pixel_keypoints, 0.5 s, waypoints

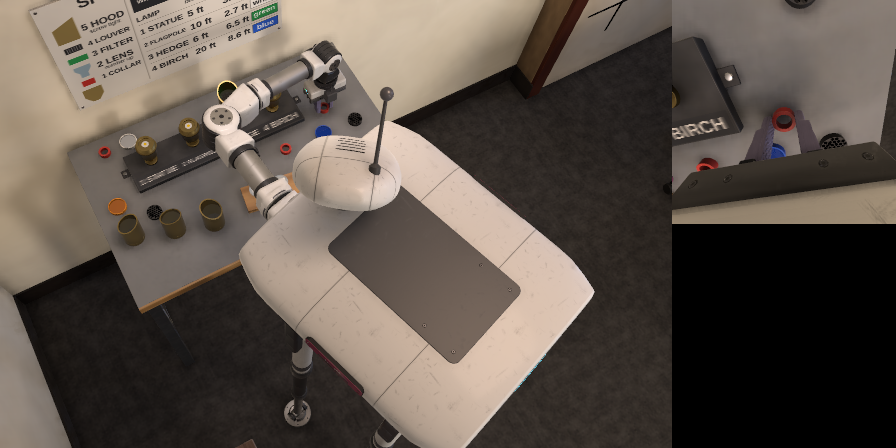R -36 -343 2011, -4 42 91, 88 -42 24, 30. Base. Camera 1719, 5 -41 -91

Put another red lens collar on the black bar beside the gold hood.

R476251450468296453481288453 B500500500
